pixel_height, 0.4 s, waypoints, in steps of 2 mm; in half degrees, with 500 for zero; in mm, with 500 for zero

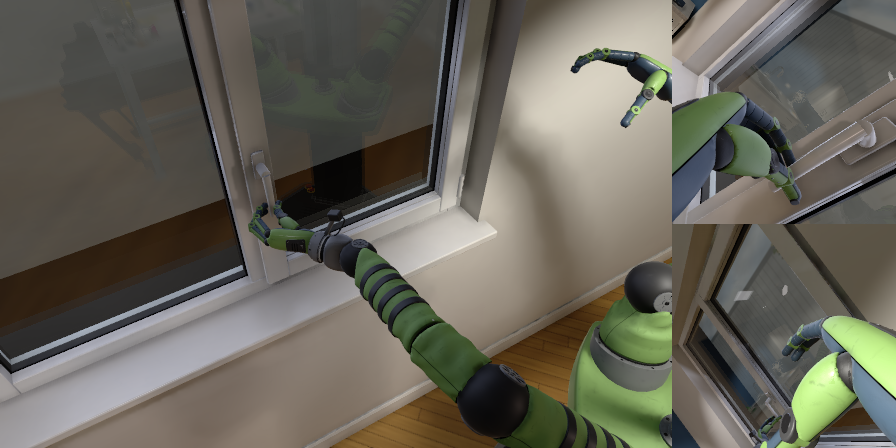R 470 512 835, -90 14 -42, -44 -38 81, 118, tips 15 -28 141, 23 110 144, 6 110 144. L -177 772 831, -42 8 90, 91 2 42, 18, tips 11 -18 146, 22 -50 140, 6 -53 141. Camera 2095, -3 71 71, 100 4 0

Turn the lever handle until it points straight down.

R601092791500500500500 L259209663500497500486t506466499i500505497m500500500
